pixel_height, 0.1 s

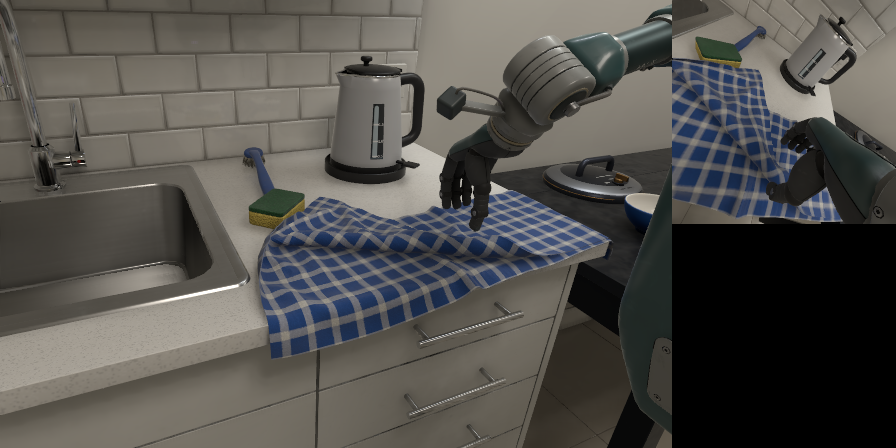R 192 275 614, 0 100 -3, -23 3 97, 60, tips 15 9 124, 21 85 125, 4 85 125, -12 85 122, -28 87 109. Camera 354, 2 44 90, 100 -3 0

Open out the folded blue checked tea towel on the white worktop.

R479216077503497500501t500500500i500499500m500500500r500500500
